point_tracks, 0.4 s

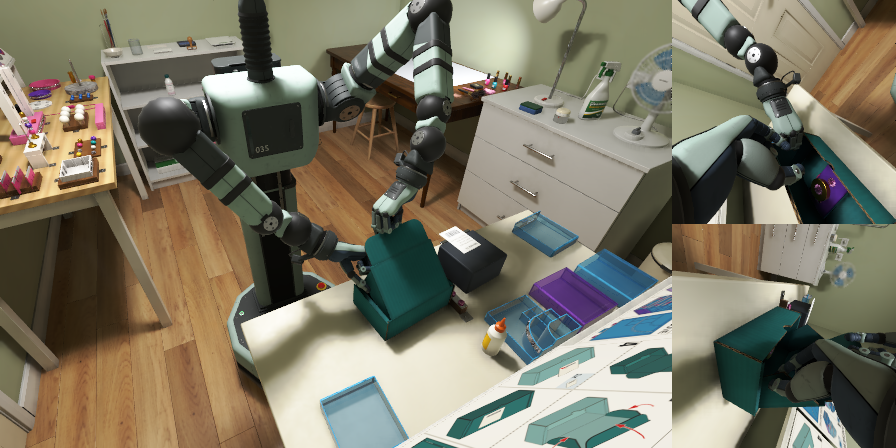R 71 133 761, 46 88 -11, 82 -37 44, 0, tips 12 34 104, 14 44 105, 6 37 53, -8 36 47. L 113 19 772, 10 85 51, 85 -34 41, 14, tips 13 -21 104, 13 -57 105, 6 -37 63, -8 -34 55. Base. Camera 670, 0 -77 -63
0: (342.3, 235.6, 0.775)
1: (364.5, 287.1, 0.757)
2: (371.7, 282.9, 0.766)
3: (0.012, 0.034, 0.104)
4: (0.014, 0.044, 0.105)
5: (0.006, 0.037, 0.053)
6: (-0.008, 0.036, 0.047)
10: (385.6, 181.2, 0.710)
11: (393.0, 228.9, 0.779)
12: (380.9, 234.3, 0.765)
13: (0.013, -0.021, 0.104)
14: (0.013, -0.057, 0.105)
15: (0.006, -0.037, 0.063)
16: (-0.008, -0.034, 0.055)
base: (0.000, 0.000, 0.000)

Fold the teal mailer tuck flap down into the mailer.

0: (342.2, 235.1, 0.775)
1: (364.3, 286.6, 0.757)
2: (371.5, 282.5, 0.766)
3: (0.013, 0.033, 0.104)
4: (0.014, 0.046, 0.105)
10: (386.0, 183.5, 0.716)
11: (393.3, 230.6, 0.784)
12: (381.5, 236.0, 0.771)
13: (0.013, -0.020, 0.104)
15: (0.005, -0.037, 0.063)
